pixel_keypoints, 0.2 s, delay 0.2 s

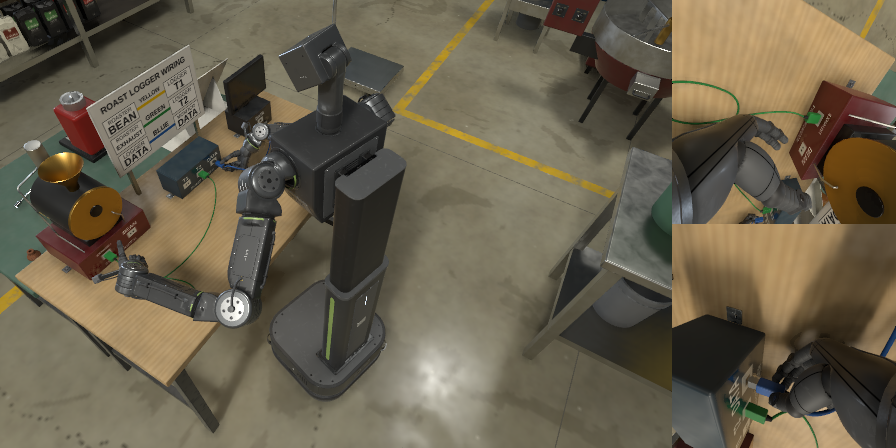R -434 -229 1675, -87 39 -29, 0 60 80, 9, tips 12 28 105, 20 49 106, 6 50 105, -9 36 47, -18 35 43. L -617 82 1266, -48 -70 53, 5 -62 -78, 64, tips 13 -1 104, 20 -77 105, 5 -78 105, -8 -34 55, -18 -33 50. Base. Camera 2096, 5 -62 -79

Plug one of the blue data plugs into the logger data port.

R414392501385406505385411499t502516494i499493498m499493497r500500500l501499501 L298588500284527497294553503t500500500i500500500m500500500r500500499l500500499 B500500500
